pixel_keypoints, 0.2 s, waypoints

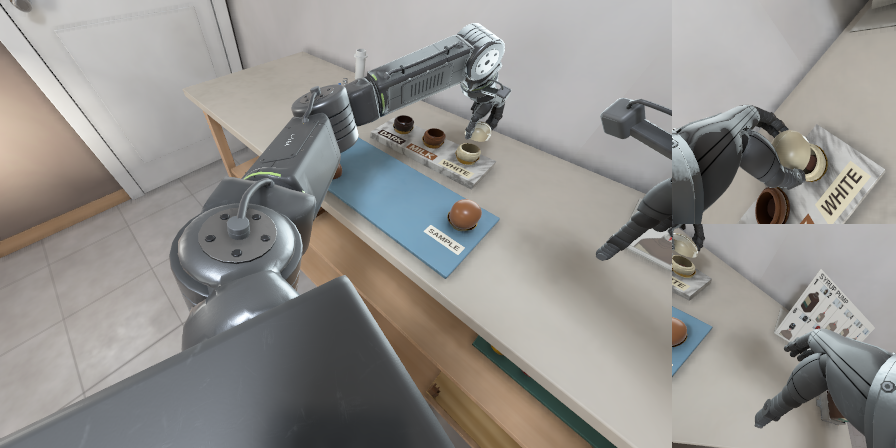R 332 12 298, 0 64 77, 88 -36 30, 81, tips 13 -10 103, 18 89 104, 3 90 105, -11 90 102, -24 88 86. L 336 -220 627, 1 64 77, -86 40 -32, 52, tips 13 -8 104, 20 -72 106, 5 -72 105, -9 -35 49, -18 -35 44. Base. Camera 444, 0 -64 -77

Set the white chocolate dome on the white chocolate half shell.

R892373501 L659293529629375529645365521t500494500i500503500m500502500r500500500l500500500 B500500500
